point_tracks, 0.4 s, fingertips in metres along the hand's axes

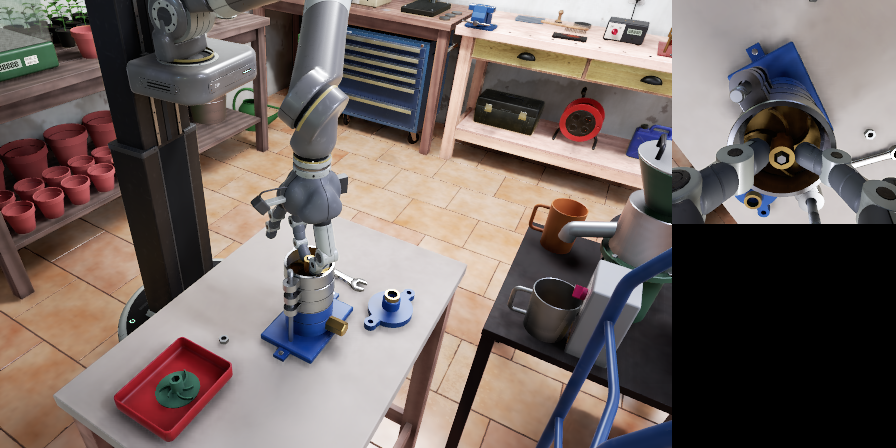R -46 58 855, -5 82 58, -49 -52 70, 19, tips 0 -23 175, 30 102 173, 0 19 177, -30 99 175. Camera 713, 5 -82 -58
0: (310.3, 198.7, 0.786)
1: (314.0, 262.3, 0.841)
2: (304.0, 249.9, 0.868)
3 thumb: (0.000, -0.023, 0.175)
4 index: (0.030, 0.102, 0.173)
5 middle: (0.000, 0.019, 0.177)
6 ring: (-0.030, 0.099, 0.175)

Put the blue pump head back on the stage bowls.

0: (317.0, 179.0, 0.767)
1: (324.3, 249.6, 0.814)
2: (306.4, 229.4, 0.859)
3 thumb: (0.000, -0.035, 0.175)
4 index: (0.030, 0.118, 0.163)
5 middle: (0.000, 0.034, 0.178)
6 ring: (-0.030, 0.117, 0.163)
